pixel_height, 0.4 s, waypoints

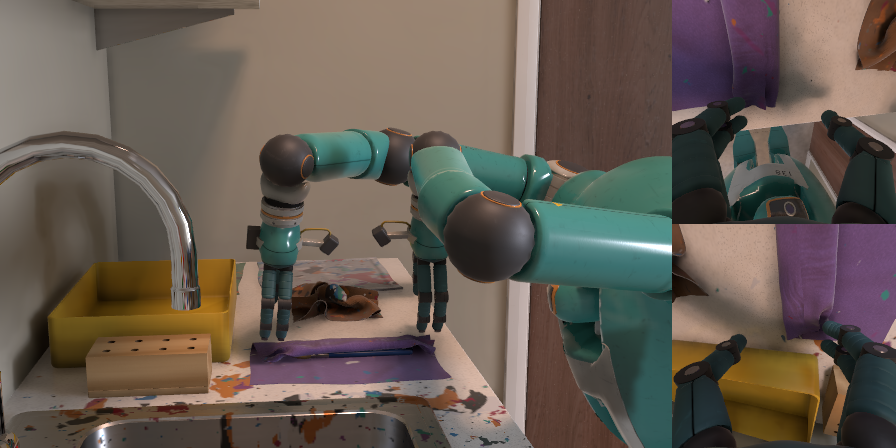R -95 350 1171, -12 97 21, 8 22 -97, 84, tips 0 -51 146, 12 50 147, -12 50 147. L 130 348 1200, -3 97 25, -7 -26 96, 84, tips 0 51 146, 12 -50 147, -12 -50 147. Base. Camera 412, 0 18 98, 100 1 0

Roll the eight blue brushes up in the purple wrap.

R272310057495501497501t500500500i500500500m500500500 L421302059491500499501t500500500i500500500m500500500 B500500500
